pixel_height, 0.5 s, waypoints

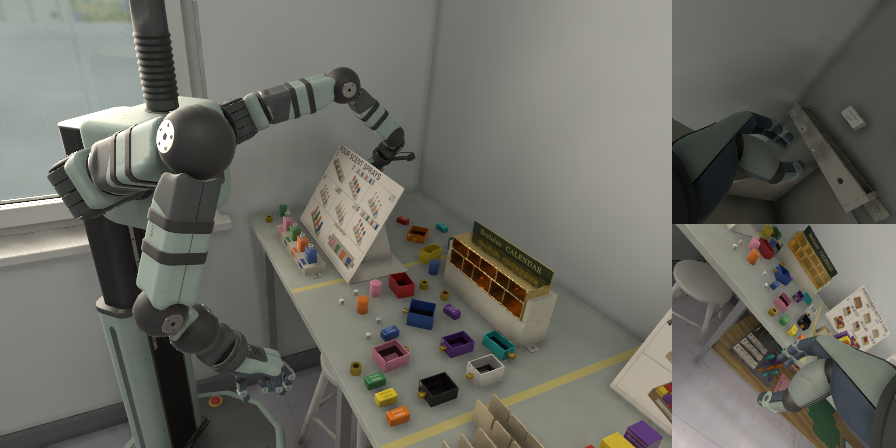R -111 608 549, -1 100 -1, 93 1 38, 48, tips 13 9 105, 20 69 105, 6 70 105, -8 33 55. L 131 575 1399, -8 99 -8, 50 -3 -87, 29, tips 13 -19 105, 20 -60 106, 5 -60 105, -8 -34 55. Base. Camera 708, 1 46 89, 100 -2 0

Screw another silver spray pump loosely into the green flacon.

R263391100500500500501t500500500i500499500m500500500r500500500 L369193104510481492501t500500500i500500500m501501500r500500500 B500500500
